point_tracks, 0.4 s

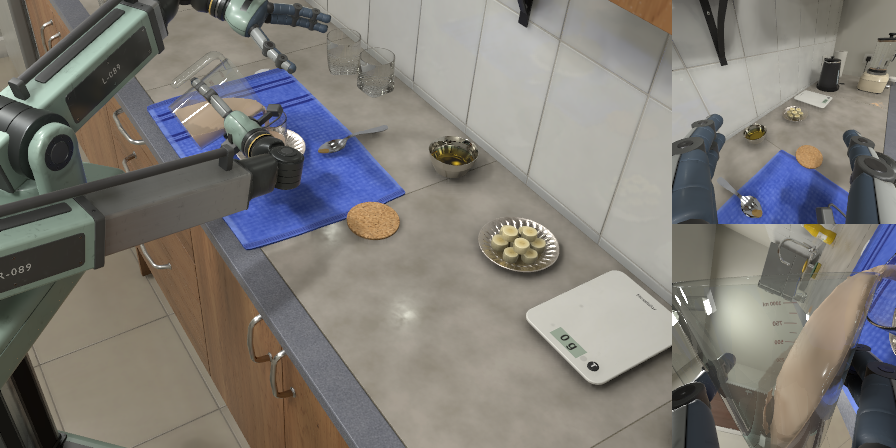R -233 -223 1469, -59 -52 61, 34 53 78, 106, tips 0 -63 146, 12 62 147, -12 59 147. L -54 -318 1359, 89 45 -4, -37 67 -64, 126, tips 0 75 145, 12 -74 147, -12 -74 147. Camera 1864, 2 -75 -67
0: (245.5, 134.2, 1.396)
1: (196.8, 83.5, 1.420)
2: (227.3, 126.5, 1.518)
3: (0.000, -0.063, 0.146)
4: (0.012, 0.062, 0.147)
5: (-0.012, 0.059, 0.147)
10: (243.9, 12.3, 1.363)
11: (287.4, 64.8, 1.312)
12: (320.2, 21.3, 1.405)
13: (0.000, 0.075, 0.145)
14: (0.012, -0.074, 0.147)
15: (-0.012, -0.074, 0.147)

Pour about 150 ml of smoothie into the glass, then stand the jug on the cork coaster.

0: (246.3, 132.0, 1.393)
1: (200.5, 82.8, 1.423)
2: (225.1, 122.8, 1.509)
3: (0.000, -0.030, 0.147)
4: (0.012, 0.032, 0.149)
5: (-0.012, 0.027, 0.147)
10: (243.8, 12.2, 1.363)
11: (287.4, 64.8, 1.312)
12: (320.2, 21.2, 1.405)
